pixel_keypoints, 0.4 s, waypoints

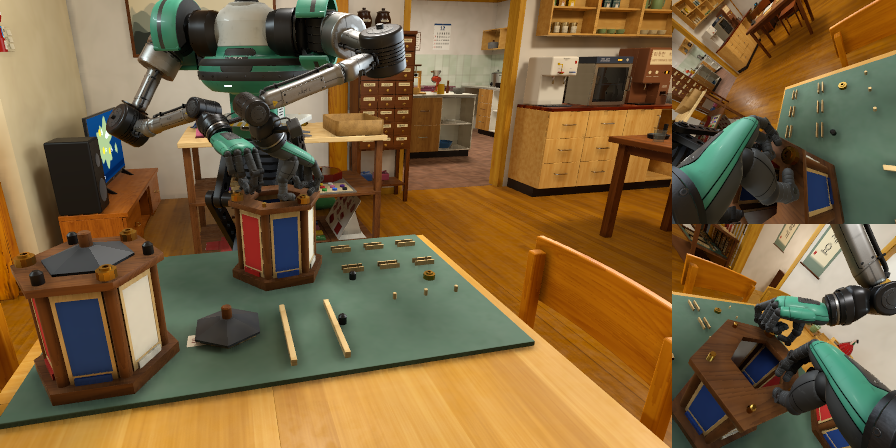R -191 -81 981, 18 97 15, 66 -1 -75, 15, tips 15 32 124, 24 62 125, 6 62 125, -10 40 66, -21 39 60. L -76 -53 943, -1 94 34, -69 24 -68, 22, tips 17 -21 107, 17 -73 108, 6 -43 74, -10 -40 66, -21 -39 60. Base. Camera 468, 0 -94 -34

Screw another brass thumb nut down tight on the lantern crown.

R403364499409444502419443496t500499500i500500500m500500500r500499500l500500499 L463377500456464497472457502t500501500i500500500m500500500r500499499l500500500 B500500500
